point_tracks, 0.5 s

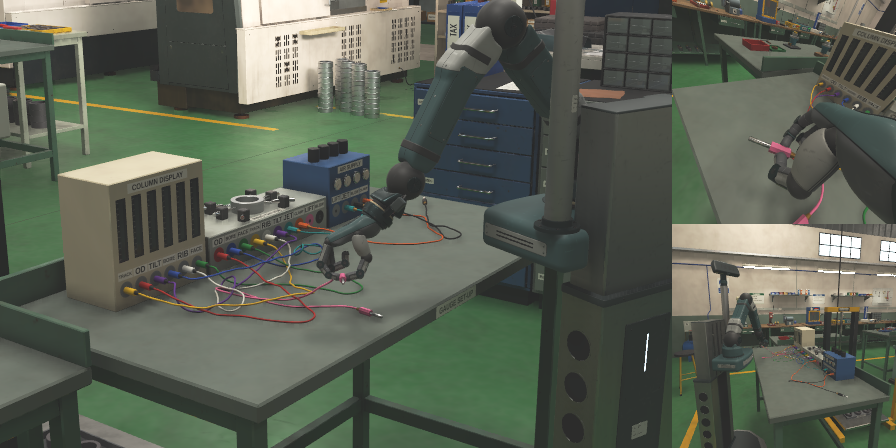R 12 114 2014, -5 99 -16, -99 -3 11, 1, tips 19 34 106, 20 57 107, 7 45 62. Base. Camera 767, 0 -96 -28
0: (344.1, 220.6, 2.033)
1: (346.5, 282.5, 2.013)
2: (335.5, 282.0, 2.015)
3: (0.019, 0.034, 0.106)
4: (0.020, 0.057, 0.107)
5: (0.007, 0.045, 0.062)
base: (0.000, 0.000, 0.000)

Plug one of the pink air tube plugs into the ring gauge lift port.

0: (358.4, 173.9, 2.052)
1: (359.6, 234.5, 2.029)
2: (349.5, 234.2, 2.033)
3: (0.021, 0.058, 0.090)
4: (0.024, 0.035, 0.092)
5: (0.007, 0.045, 0.063)
